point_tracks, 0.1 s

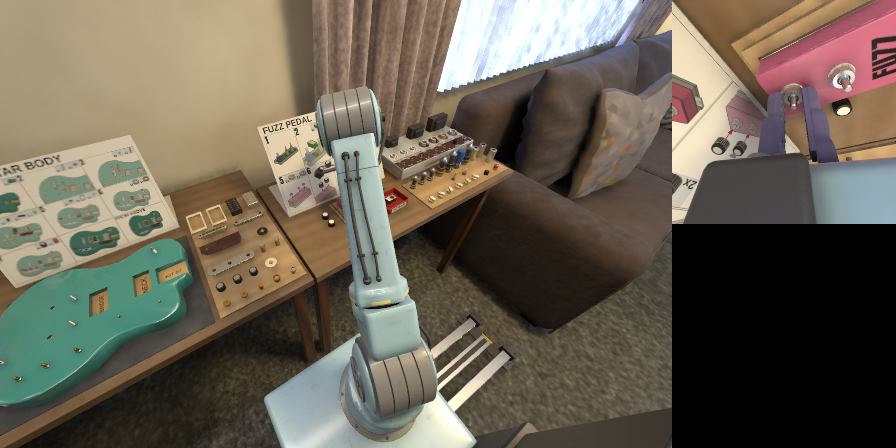R 36 -109 894, 0 68 73, 32 69 -64, 15. Camera 1448, 0 -68 -73
0: (346.9, 161.1, 0.806)
1: (343.8, 188.0, 0.905)
2: (347.4, 194.4, 0.882)

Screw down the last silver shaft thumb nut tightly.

0: (348.0, 161.7, 0.807)
1: (347.0, 190.1, 0.901)
2: (346.0, 193.9, 0.887)
